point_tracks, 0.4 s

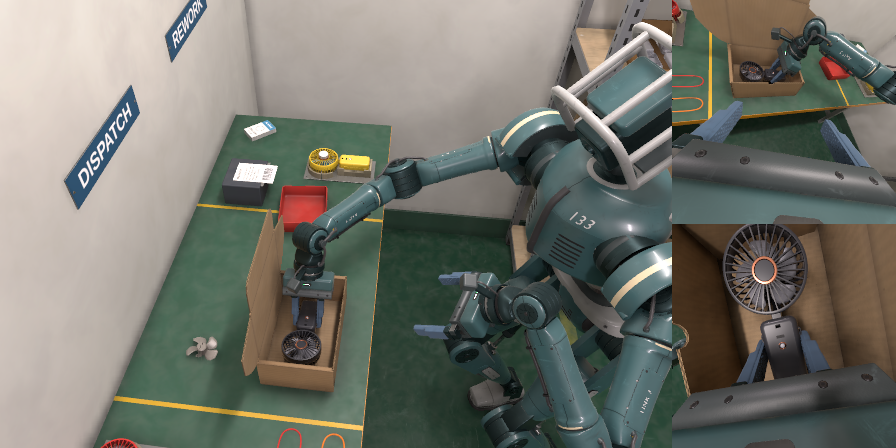R -66 223 1296, -4 92 38, -99 -8 9, 43. L 185 151 1053, -66 10 74, 48 -71 52, 110. Base. Camera 1120, 0 -69 -72
0: (308.0, 273.1, 1.250)
1: (320.1, 320.5, 1.293)
2: (293.2, 317.7, 1.299)
10: (488.2, 303.7, 0.964)
11: (446.1, 277.0, 1.087)
12: (419.5, 331.2, 1.019)
base: (0.000, 0.000, 0.000)

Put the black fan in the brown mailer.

0: (308.1, 274.8, 1.255)
1: (323.6, 322.3, 1.297)
2: (289.9, 318.9, 1.304)
10: (488.3, 303.8, 0.964)
11: (446.2, 277.1, 1.087)
12: (419.6, 331.3, 1.019)
